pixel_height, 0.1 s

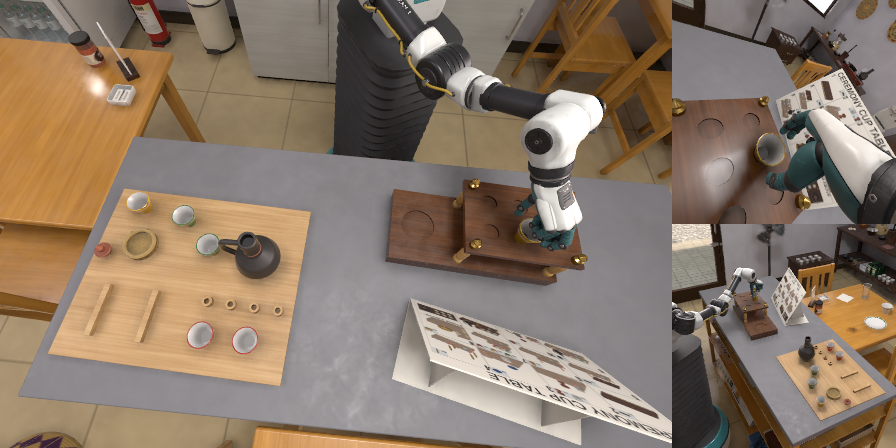R 431 583 258, 0 100 0, 55 0 -84, 64, tips 15 7 124, 24 87 126, 6 86 125, -10 42 64, -21 39 59. Base. Camera 791, 2 91 40, 100 -3 0

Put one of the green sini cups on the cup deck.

R513223215500509500500t500500500i500500500m500500500r500500501l500500501 B500500500
